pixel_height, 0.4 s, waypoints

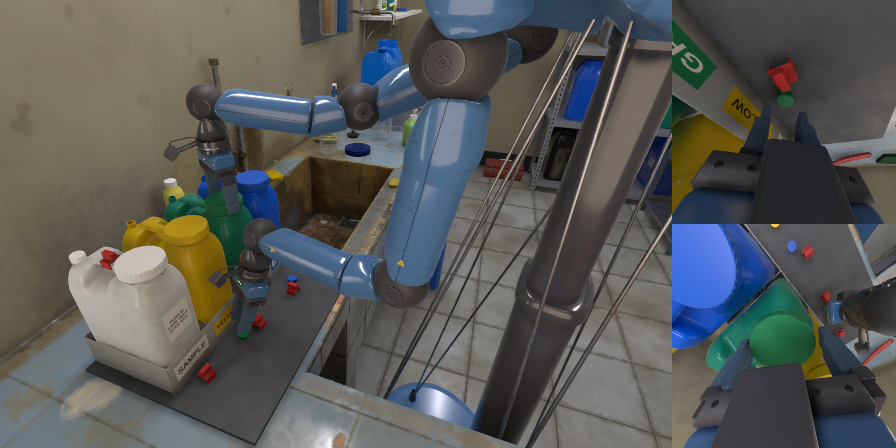R -271 418 775, -1 100 0, 61 0 -79, 94. L -229 655 618, -29 94 -19, 55 0 -83, 37. Base. Camera 1039, -1 53 85, 100 1 0

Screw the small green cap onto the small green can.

R217180663498498506500 L243328356500499499500 B500500500
